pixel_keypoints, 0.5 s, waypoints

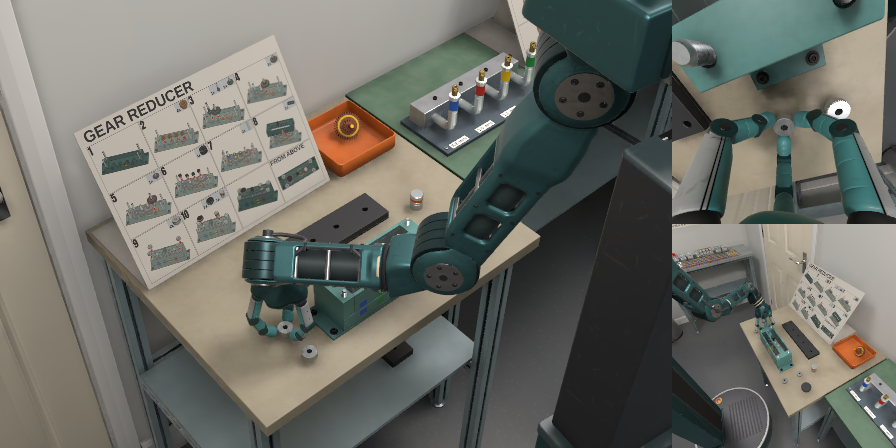R -85 168 1563, 1 71 71, -18 70 -70, 26, tips 0 -21 153, 19 11 152, -19 11 152. Base. Camera 1243, -1 -71 -71

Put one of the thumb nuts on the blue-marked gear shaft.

R445580502450644496447660507t500511494i485491491m515491491 B500500500
